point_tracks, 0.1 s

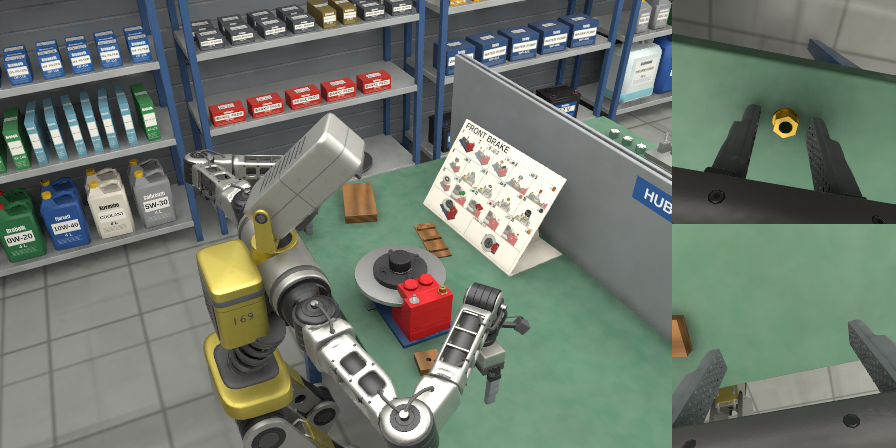R 283 314 1292, 5 82 57, 38 52 -77, 100. L -90 7 1954, 5 81 58, -34 -53 78, 38. Base. Camera 1149, -5 -81 -58
0: (478.5, 334.9, 1.223)
1: (458.3, 357.1, 1.338)
2: (490.3, 398.5, 1.246)
10: (302.8, 192.6, 1.884)
11: (303.0, 220.4, 1.976)
12: (308.7, 230.5, 1.931)
base: (0.000, 0.000, 0.000)

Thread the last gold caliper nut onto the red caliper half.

10: (302.8, 192.6, 1.884)
11: (304.8, 223.6, 1.962)
12: (306.8, 227.2, 1.946)
